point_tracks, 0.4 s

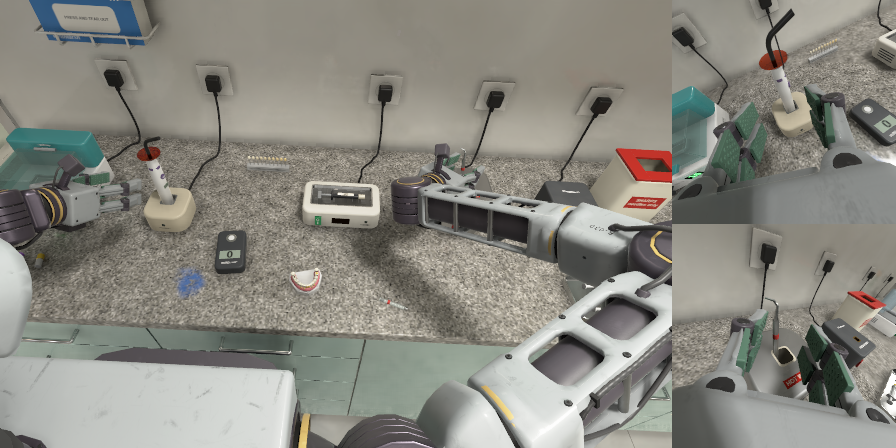R 285 -119 864, 64 -33 69, 73 53 -42, 50. L -429 -69 755, 20 -27 94, 97 21 -14, 60. Camera 743, 4 -65 -76
0: (437.6, 183.7, 0.781)
1: (448.5, 162.6, 0.879)
2: (475.7, 177.5, 0.849)
10: (63.8, 201.3, 0.642)
11: (134.7, 192.2, 0.749)
12: (98.6, 184.0, 0.761)

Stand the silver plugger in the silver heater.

0: (433.0, 185.1, 0.763)
1: (444.7, 163.3, 0.861)
2: (472.4, 178.5, 0.831)
10: (64.0, 201.3, 0.642)
11: (134.8, 192.1, 0.749)
12: (98.8, 183.9, 0.761)
